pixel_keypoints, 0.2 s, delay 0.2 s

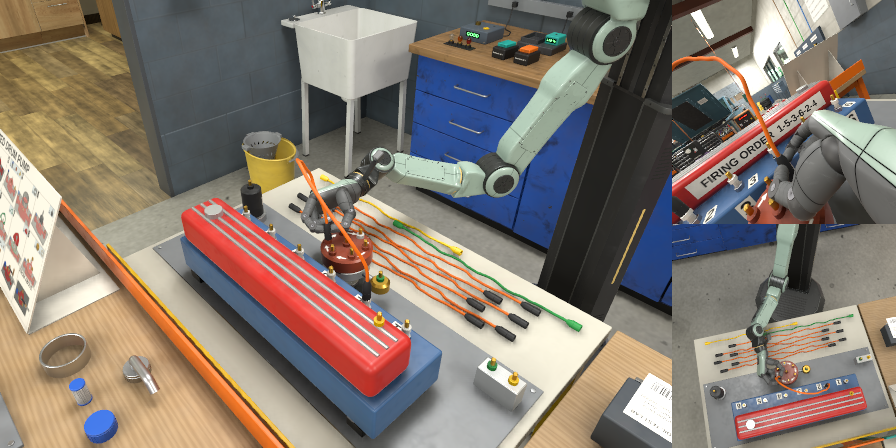R -21 24 1117, -2 84 -54, -100 -5 -4, 2, tips 26 41 127, 24 69 130, 8 54 75, -14 51 67. Base. Camera 1618, -1 -81 -59

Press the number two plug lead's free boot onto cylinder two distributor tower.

R487454500495519503488519502t501529482i507472480m500500499r500500500 B500500500
